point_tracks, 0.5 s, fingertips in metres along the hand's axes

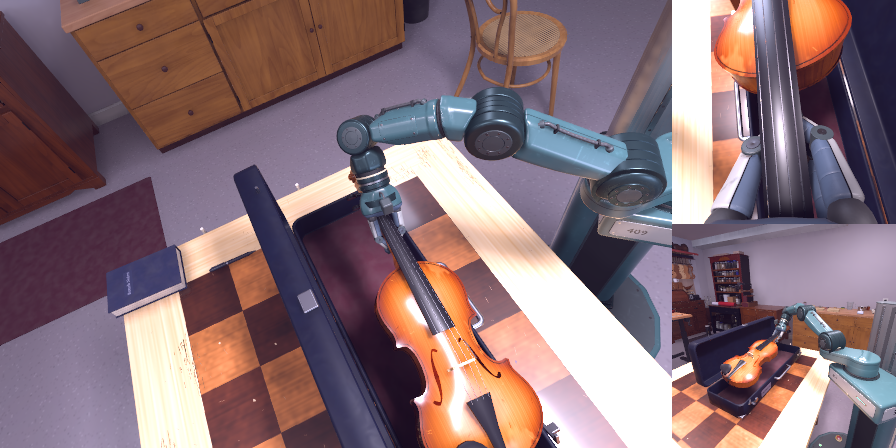R 114 46 819, 32 92 23, -94 33 -4, 0, tips 0 13 115, 10 -6 118, -10 -10 117. Camera 1694, -18 -56 -81
0: (375.4, 188.9, 0.792)
1: (398.5, 245.2, 0.820)
2: (388.9, 248.7, 0.819)
3 thumb: (0.000, 0.013, 0.115)
4 index: (0.010, -0.006, 0.118)
5 middle: (-0.010, -0.010, 0.117)

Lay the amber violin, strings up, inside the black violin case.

0: (368.6, 204.3, 0.823)
1: (391.3, 258.0, 0.851)
2: (382.0, 261.3, 0.850)
3 thumb: (0.000, 0.027, 0.102)
4 index: (0.010, -0.021, 0.108)
5 middle: (-0.010, -0.021, 0.108)
